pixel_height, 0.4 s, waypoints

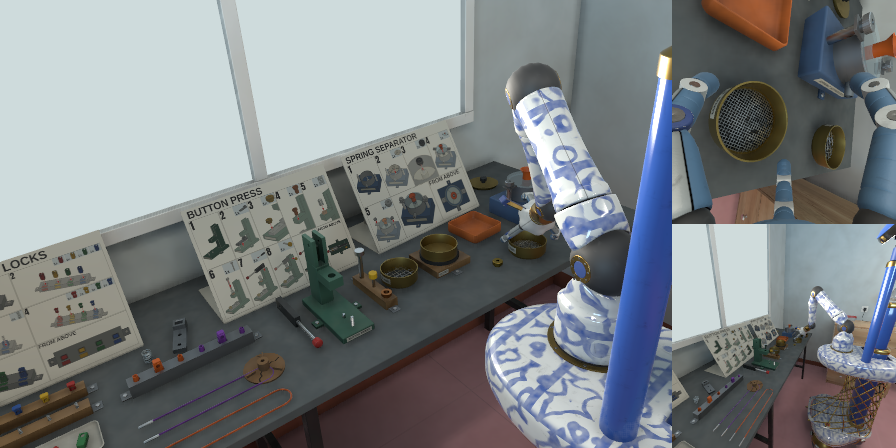R 441 742 1280, 5 62 78, 89 -39 25, 133, tips 0 -74 147, 64 37 147, -65 37 147. Base. Camera 828, -5 47 88, 99 11 0

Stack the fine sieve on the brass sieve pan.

R525229058500500500479t500510502i484490502m517491502
